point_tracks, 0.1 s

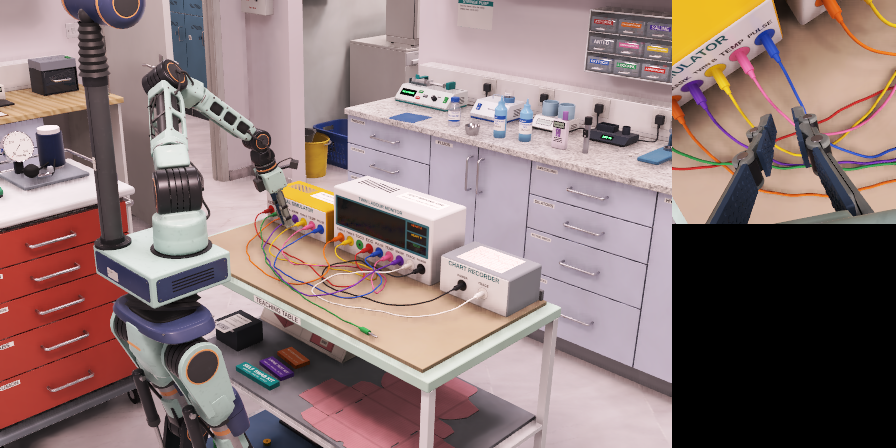R -154 -15 2575, 28 83 49, 45 34 -83, 23. Base. Camera 1036, 0 -93 -36
0: (272.8, 185.2, 2.516)
1: (282.3, 215.9, 2.593)
2: (287.8, 220.6, 2.558)
base: (0.000, 0.000, 0.000)

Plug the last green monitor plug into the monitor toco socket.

0: (279.2, 191.6, 2.466)
1: (291.1, 223.5, 2.537)
2: (294.3, 228.6, 2.499)
